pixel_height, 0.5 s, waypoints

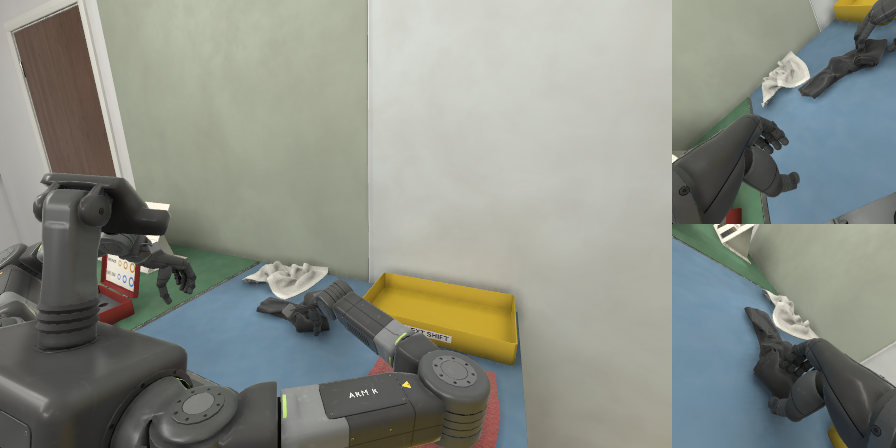R -80 499 758, -11 95 29, -33 -31 89, 46, tips 15 16 124, 21 78 125, 4 78 126, -13 78 121, -28 81 109. L -434 393 748, 0 100 0, -46 0 -89, 44, tips 15 -17 124, 21 -76 125, 4 -77 125, -13 -77 122, -27 -79 110. Base. Camera 523, -1 27 96, 100 3 0

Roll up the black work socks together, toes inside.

R312323020500500500481t500509500i500490500m500489500r500490500l500492500 L178293131500500500499t500500499m500500500r500500500l500500500 B500500500
